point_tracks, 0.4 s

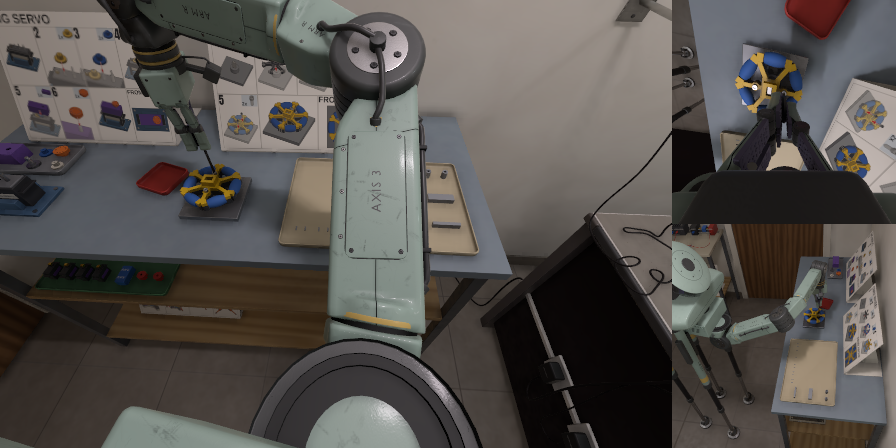R -276 -166 570, 0 62 79, -14 -78 61, 4. Base. Camera 489, 0 -62 -79
0: (168.7, 78.0, 0.476)
1: (195.4, 142.9, 0.563)
2: (197.3, 135.8, 0.577)
base: (0.000, 0.000, 0.000)

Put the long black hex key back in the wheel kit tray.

0: (166.7, 72.4, 0.469)
1: (194.2, 138.4, 0.557)
2: (195.8, 132.4, 0.569)
